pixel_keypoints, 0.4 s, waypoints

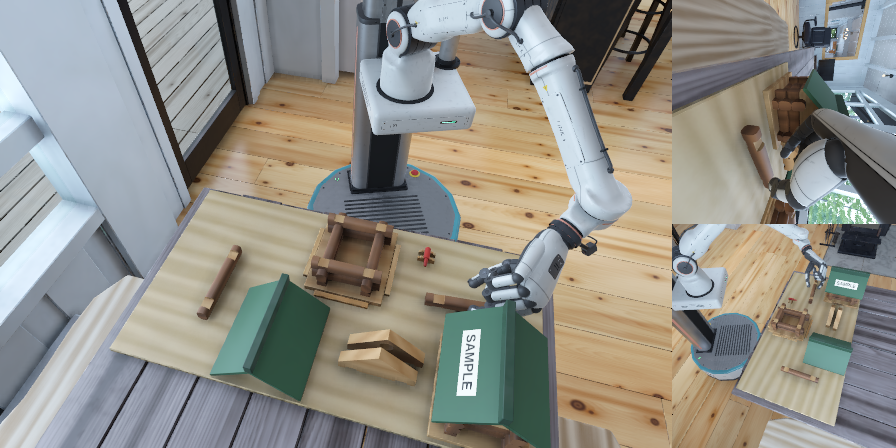R 294 149 913, -75 29 59, -19 76 -62, 23, tips 21 35 176, 22 98 178, 9 62 105, -14 57 94, -31 55 84. Base. Camera 872, 0 -64 -77

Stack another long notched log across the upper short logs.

R694597518636599518636629515t501501500i500499500m500500500r500500500l501500499 B500500500
